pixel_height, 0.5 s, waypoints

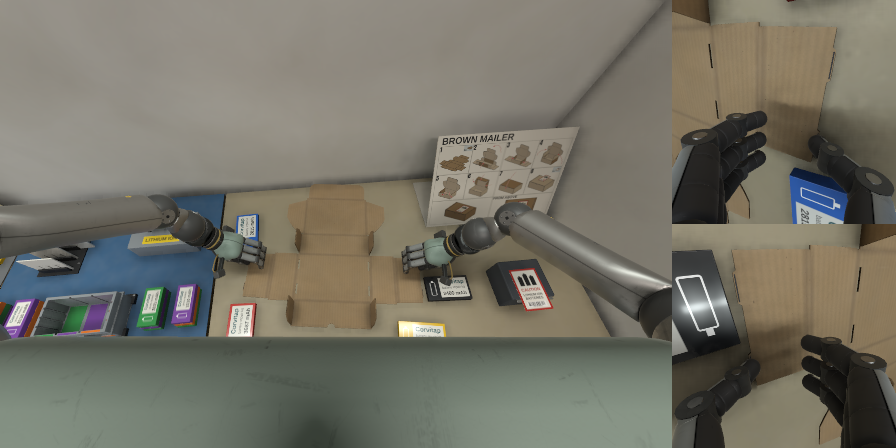R 237 781 308, -44 90 2, -90 -44 3, 41, tips 0 -33 145, 23 26 147, 0 26 147, -23 26 147. L -251 781 324, 45 89 0, -89 45 3, 42, tips 0 34 145, 23 -25 147, 0 -25 147, -23 -25 147. Base. Head 0 60. Camera 814, 0 87 50, 100 0 0

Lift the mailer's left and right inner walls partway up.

R411263047499500503488t500510499i500500500m500500500r500500500 L255258048499501497487t500487499i500500500m500500500r500500500 B500500500
